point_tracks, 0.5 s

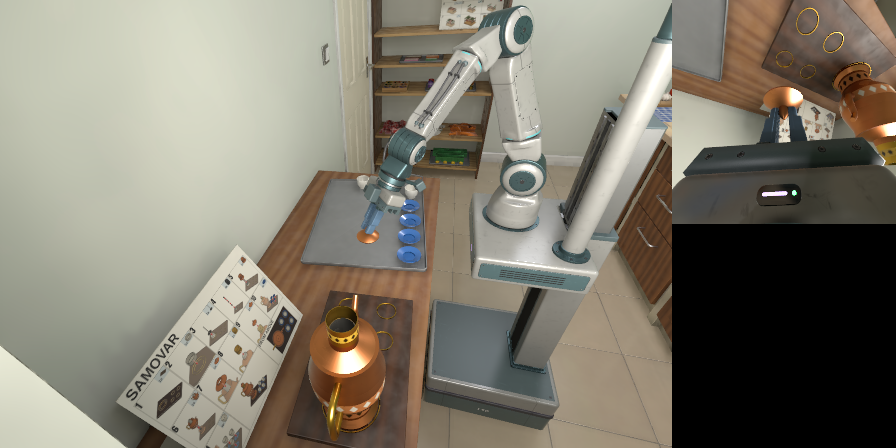R 83 8 860, -36 83 42, 38 54 -75, 13. Camera 827, -8 -79 -61
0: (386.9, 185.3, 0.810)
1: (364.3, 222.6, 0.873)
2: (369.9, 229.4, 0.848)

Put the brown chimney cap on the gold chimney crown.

0: (379.3, 193.8, 0.693)
1: (356.0, 240.0, 0.744)
2: (360.9, 244.8, 0.729)
